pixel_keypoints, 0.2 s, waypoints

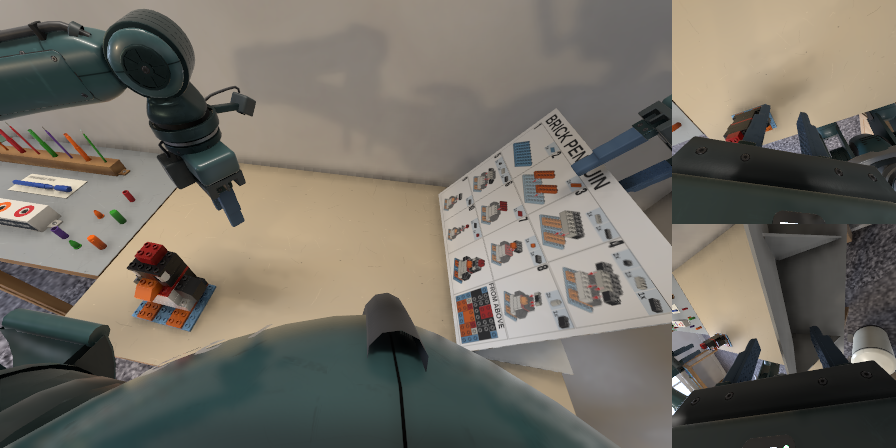R 401 -68 382, -50 49 72, 85 44 29, 69. L -171 -23 394, 0 65 76, 70 54 -47, 39. Base. Head 10 50. Camera 498, 0 -64 -76

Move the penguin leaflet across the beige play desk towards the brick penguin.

R872339499749420514768444486 L359374500 B500500500 E498499
